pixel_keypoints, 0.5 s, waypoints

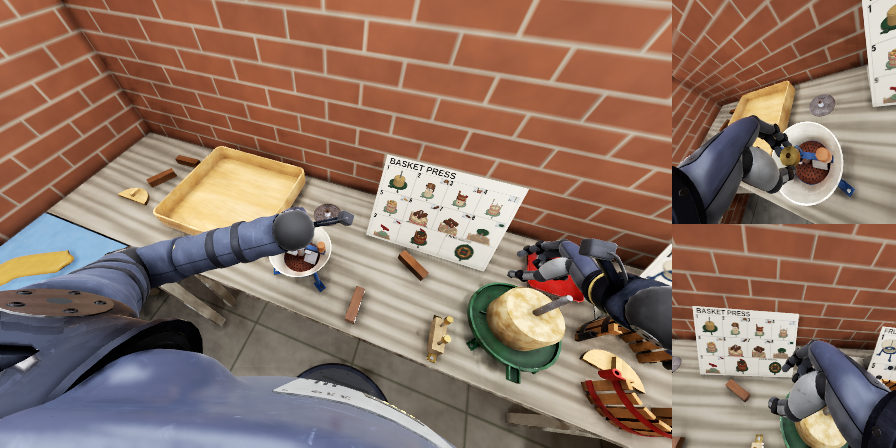R 374 80 516, -39 24 89, 63 -64 45, 27, tips 15 18 125, 15 76 125, 6 44 74, -10 40 66, -21 39 60. L -87 36 661, 0 57 82, 26 79 -55, 21, tips 15 -30 124, 24 -68 126, 6 -63 124, -10 -43 56, -22 -42 51. Base. Head 17 55. Camera 1568, 0 -57 -82

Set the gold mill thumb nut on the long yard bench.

R758546499678571497685544502t500500500i500500500m500500501r500500499l500499499 L494536475493577485497564472t505464484i497525490m500512495r500500499l500500500 B500500500
